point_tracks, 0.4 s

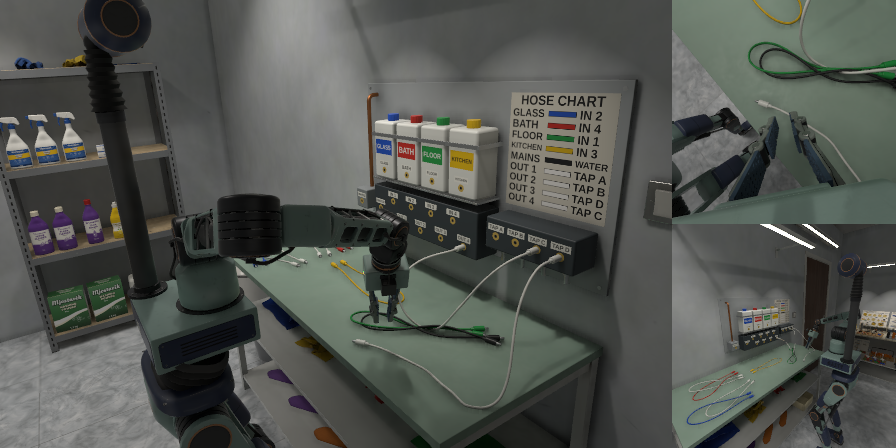R 114 218 1128, 3 74 67, 100 -8 4, 23. Base. Camera 700, -6 -95 -32
0: (383.9, 280.0, 1.048)
1: (373.3, 313.4, 1.127)
2: (390.7, 311.8, 1.129)
base: (0.000, 0.000, 0.000)

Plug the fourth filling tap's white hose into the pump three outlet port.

0: (383.4, 279.4, 1.066)
1: (367.8, 313.2, 1.140)
2: (383.5, 309.2, 1.153)
